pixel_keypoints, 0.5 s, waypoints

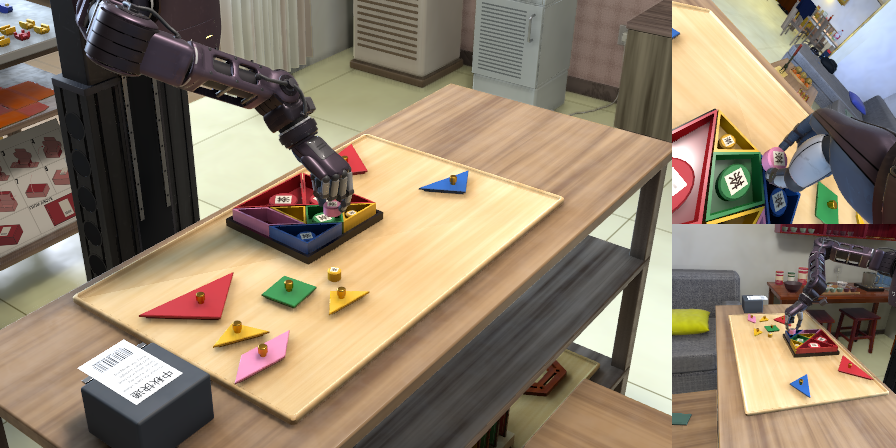R -6 -35 1556, 2 87 50, 84 26 -48, 15, tips 13 20 105, 13 58 106, 5 37 56, -8 34 50, -18 34 46. Base. Camera 838, -1 -86 -51

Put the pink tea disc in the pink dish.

R428368518427462515436467521t501507498i501492498m500500500r500500500l500500500 B500500500
